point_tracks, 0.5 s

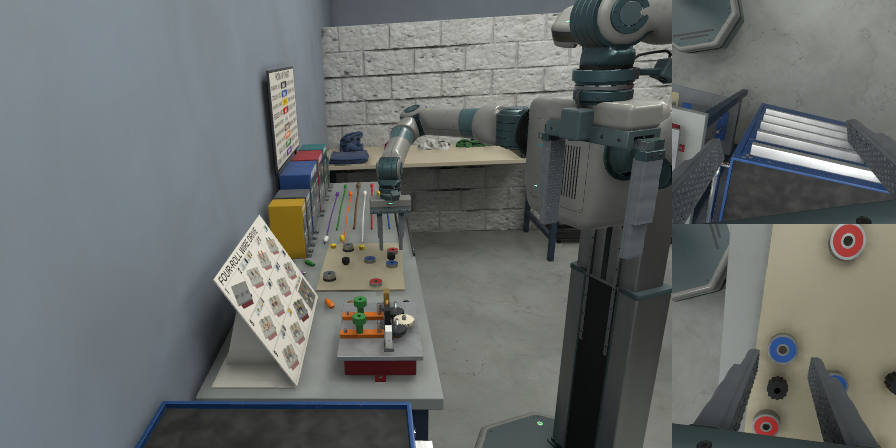R 180 71 1609, 6 94 32, -100 3 9, 51. L 327 8 641, 6 94 33, 30 30 -90, 128. Base. Camera 684, -5 -94 -33
0: (389.3, 209.9, 1.570)
1: (401.0, 244.5, 1.606)
2: (379.2, 245.0, 1.612)
10: (596.3, 136.9, 0.602)
11: (633.8, 248.3, 0.574)
12: (546.0, 213.0, 0.708)
base: (0.000, 0.000, 0.000)

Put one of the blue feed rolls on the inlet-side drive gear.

0: (389.4, 210.3, 1.571)
1: (401.1, 244.8, 1.607)
2: (379.3, 245.4, 1.613)
10: (596.5, 136.9, 0.602)
11: (633.9, 248.4, 0.574)
12: (546.1, 213.1, 0.708)
